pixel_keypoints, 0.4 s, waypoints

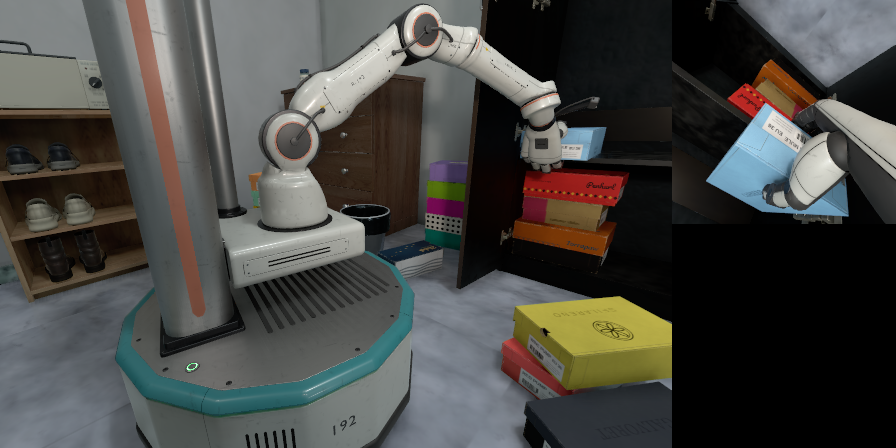R 748 -266 1002, 71 -25 66, 5 95 31, 85, tips 21 13 177, 30 119 178, 6 120 178, -18 119 173, -40 122 155. Base. Camera 614, -4 -95 -31

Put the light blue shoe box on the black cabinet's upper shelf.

R713383500724354499718406501t500497500i500503500m500502500r500503500l500501500
